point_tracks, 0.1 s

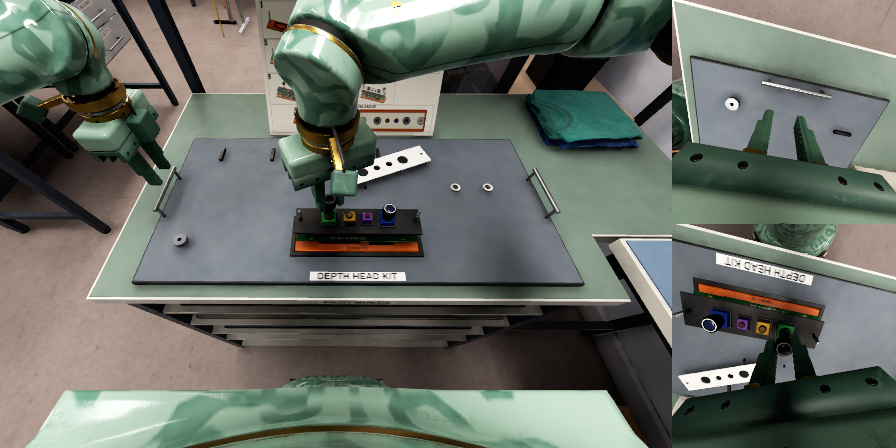R -10 -38 406, -1 53 85, -91 35 -23, 20. L -320 -95 464, -1 54 84, 2 -84 54, 29. Base. Head 0 58. Camera 452, 0 -53 -85
0: (327.1, 136.4, 0.304)
1: (340.3, 194.6, 0.410)
2: (316.8, 203.1, 0.401)
10: (107.5, 109.0, 0.363)
11: (161.7, 160.1, 0.477)
12: (151.1, 180.1, 0.451)
base: (0.000, 0.000, 0.000)
head: (0.000, 1.013)

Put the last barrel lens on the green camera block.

0: (327.3, 140.4, 0.309)
1: (334.4, 199.0, 0.412)
2: (322.9, 203.2, 0.408)
10: (107.7, 109.0, 0.363)
11: (161.9, 160.1, 0.477)
12: (151.3, 180.0, 0.451)
head: (-0.002, 1.010)
